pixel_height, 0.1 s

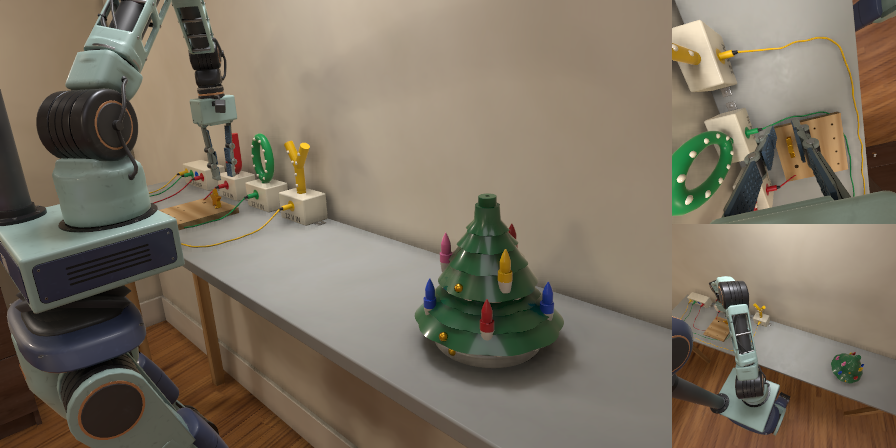R -314 305 1381, 0 100 0, -77 0 -64, 30. Base. Camera 438, -3 32 95, 100 8 0

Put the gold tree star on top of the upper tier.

R215171121501501501500 B500500500
